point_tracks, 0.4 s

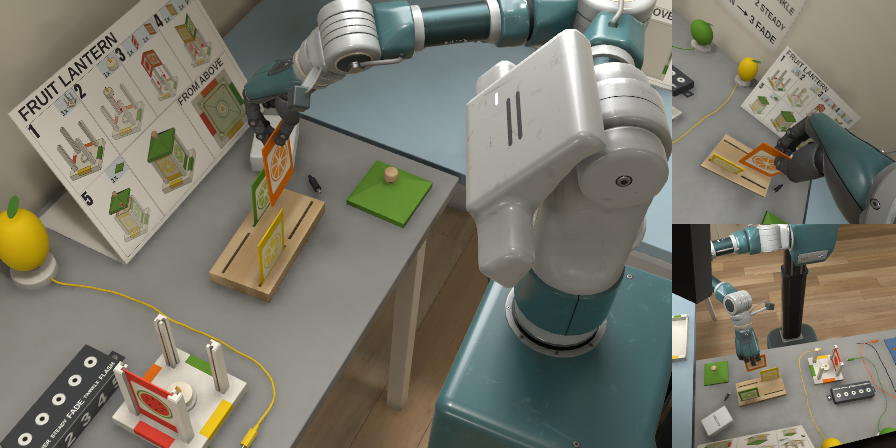R -87 -124 1197, -1 65 76, -91 -32 26, 0, tips 15 39 124, 24 52 125, 6 54 125, -10 42 60, -22 41 55. Base. Camera 1092, 0 -65 -76
0: (268.7, 67.8, 1.105)
1: (279.5, 137.1, 1.194)
2: (266.8, 132.9, 1.199)
3: (0.015, 0.039, 0.124)
4: (0.024, 0.052, 0.125)
5: (0.006, 0.054, 0.125)
6: (-0.010, 0.042, 0.060)
7: (-0.022, 0.041, 0.055)
base: (0.000, 0.000, 0.000)

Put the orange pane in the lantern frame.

0: (220.0, 109.2, 1.045)
1: (234.0, 178.4, 1.134)
2: (220.8, 173.4, 1.140)
3: (0.015, 0.042, 0.123)
4: (0.023, 0.051, 0.125)
5: (0.006, 0.052, 0.125)
